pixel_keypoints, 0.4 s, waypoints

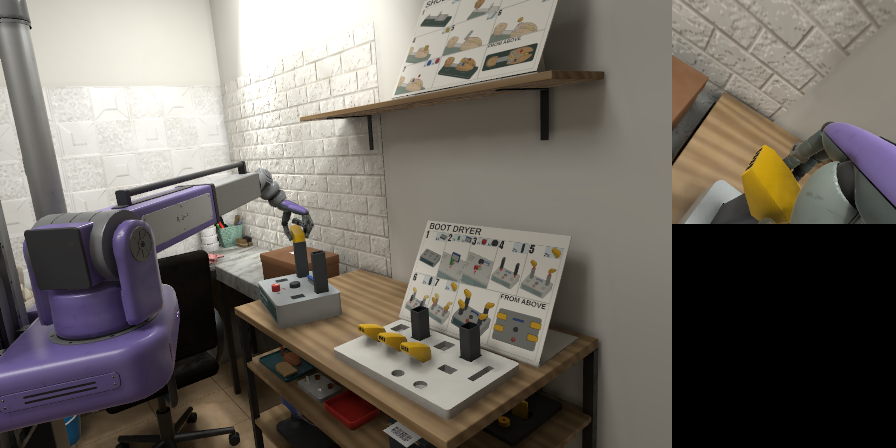R -126 39 1522, 11 99 13, 93 -15 32, 38, tips 14 18 122, 24 71 123, 6 71 123, -8 29 64, -17 31 56. Camera 529, -9 -98 -19

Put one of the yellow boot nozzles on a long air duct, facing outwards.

R458464500452518499473513502t500494500i500510500m500509500r500501504l500500505
